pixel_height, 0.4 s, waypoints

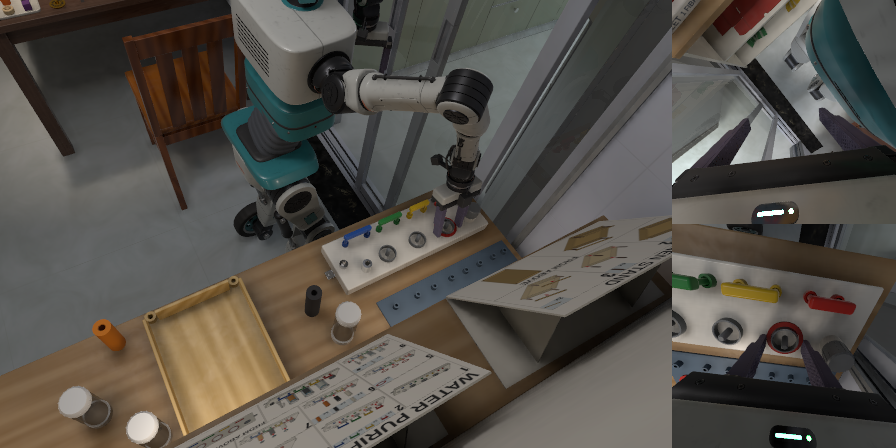R 422 1114 696, 10 98 -18, 88 0 48, 65. L 147 936 1098, 1 100 0, -100 1 0, 128. Base. Camera 1164, 8 85 52, 100 -9 0

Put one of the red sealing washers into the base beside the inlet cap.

R447226050501500501510 L356074228500501500500 B500500500
